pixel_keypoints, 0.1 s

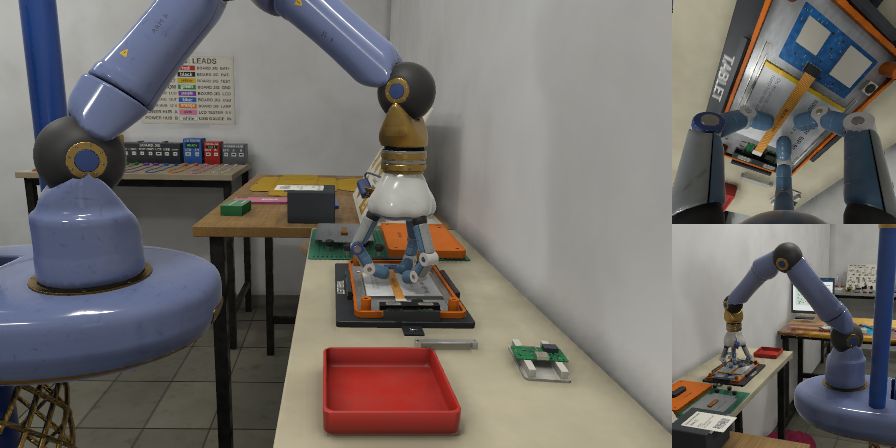R 88 75 685, -1 98 22, 100 1 2, 25, tips 0 -21 133, 17 10 133, -18 10 133. Base. Camera 1047, 1 -98 -22

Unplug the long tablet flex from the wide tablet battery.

R564459500546586500575586500t500500501i500500500m499500500 B500500500
